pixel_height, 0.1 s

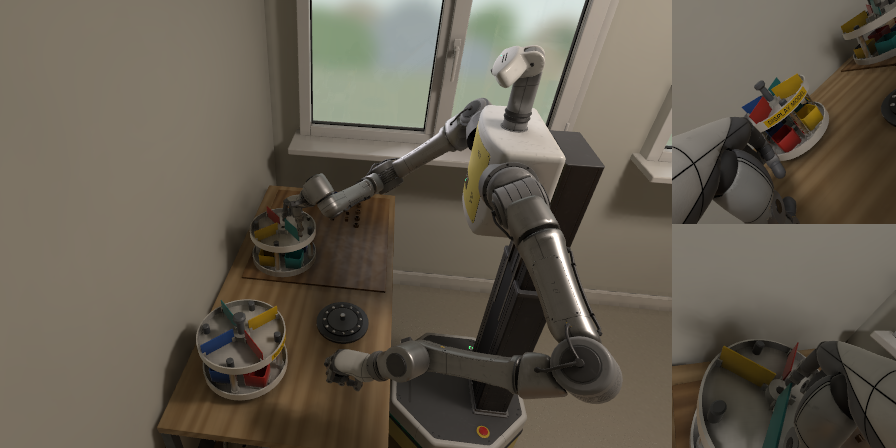R -136 936 1254, -11 99 -5, -55 -2 83, 61, tips 10 -1 134, 16 103 136, 7 48 68, -11 46 60. L 36 982 669, -20 98 8, 90 21 -38, 12, tips 16 -31 122, 18 -72 124, 7 -47 80, -11 -43 71. Base. Camera 1129, 1 59 80, 100 -2 0

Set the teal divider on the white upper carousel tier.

R291225190501500499485t501523501i500479502m500500500r500500500 L341379148500500500499t500501500i500500500m500499500r500500500 B500500500
